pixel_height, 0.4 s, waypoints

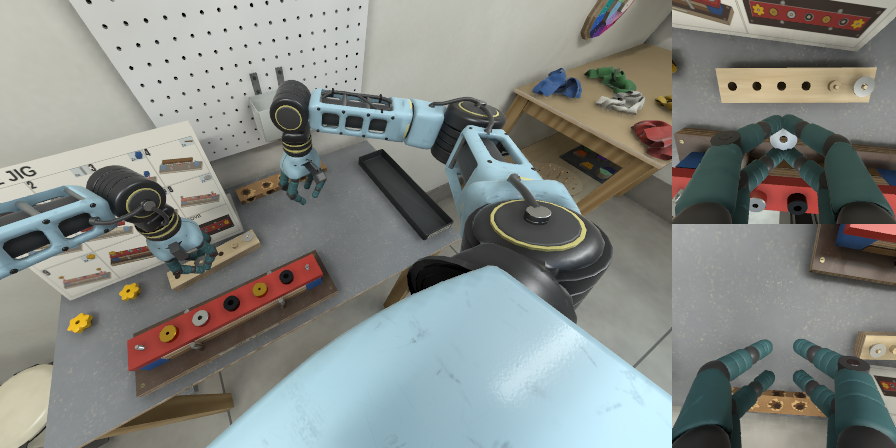R -79 450 406, 0 100 0, -80 -1 -60, 19, tips 18 -19 131, 19 17 131, -19 17 131, -19 -18 130. L -298 477 230, -1 100 1, 83 0 56, 0, tips 19 5 130, 19 -8 130, -19 -6 131, -19 6 131. Base. Camera 577, 0 82 57, 100 0 0

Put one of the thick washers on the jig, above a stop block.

R263213101501511499499t500501500i500501500m500501500r500500500 L152309118498509499500t499493497i500513494m500513494r500487494 B500500500
